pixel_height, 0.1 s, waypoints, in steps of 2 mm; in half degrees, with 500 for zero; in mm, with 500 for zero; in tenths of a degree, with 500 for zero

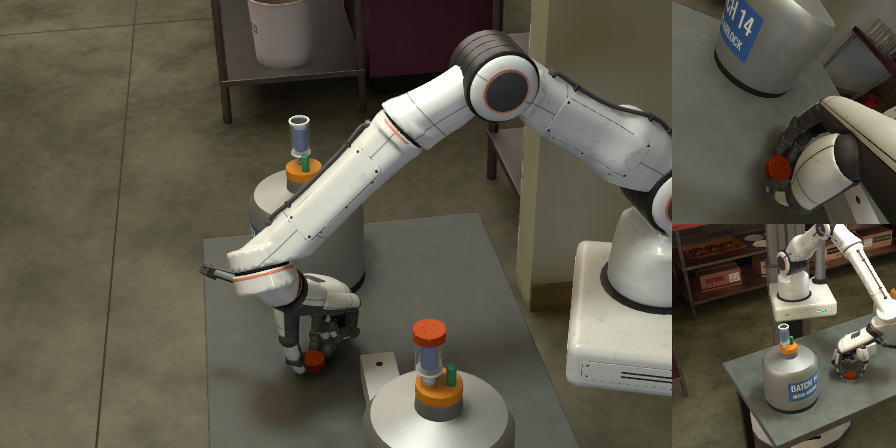R -86 1145 1408, -1 100 0, 55 0 84, 36, tips 21 37 177, 34 94 178, 9 95 178, -14 57 94, -30 56 85. Base. Camera 1946, -2 54 84, 100 4 0

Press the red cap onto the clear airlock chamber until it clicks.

R310354400500501498486t500505499i500499499m500499500r500500496l501500496 B500500500
